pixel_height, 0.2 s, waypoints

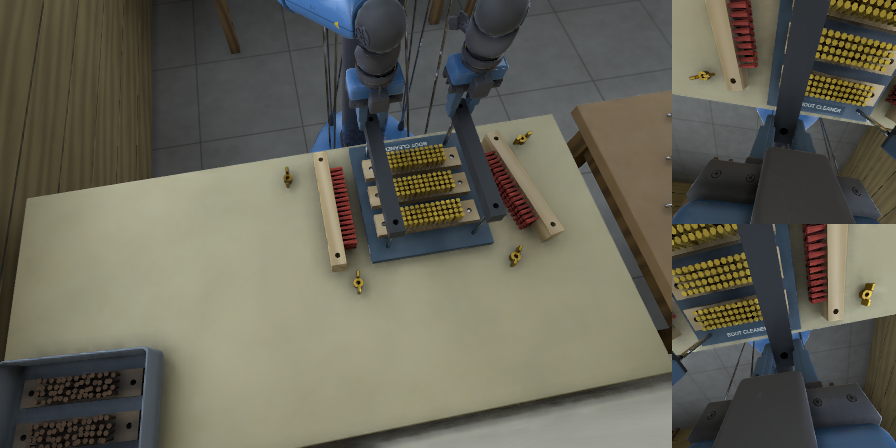R 60 643 493, 0 100 0, -99 0 -16, 27. L 240 643 524, 0 100 0, -99 0 -16, 27. Base. Camera 789, -1 92 39, 100 1 0

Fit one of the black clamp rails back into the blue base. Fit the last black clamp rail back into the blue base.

R369123135499500500473 L457110134499499500473 B500500500
